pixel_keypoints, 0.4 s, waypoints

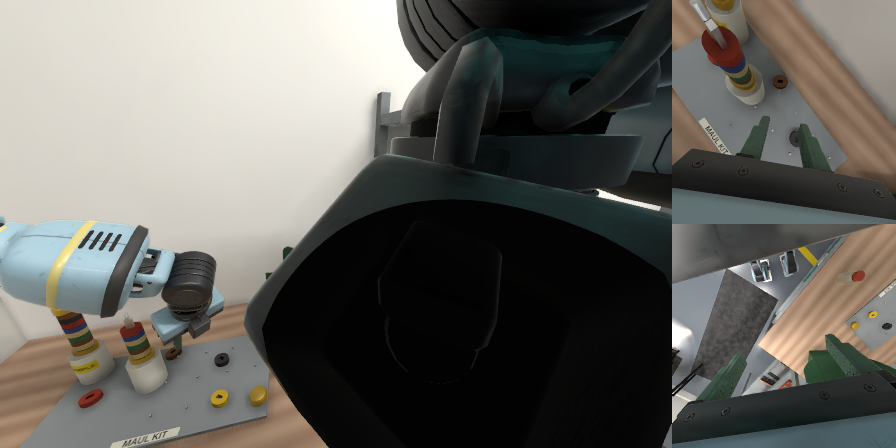R 56 110 134, 0 94 34, -93 -12 34, 110. L -323 244 495, -38 73 57, 58 -29 76, 40. Base. Camera 523, 0 -94 -34

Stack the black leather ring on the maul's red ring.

R633489499 L388647600394668585370695591
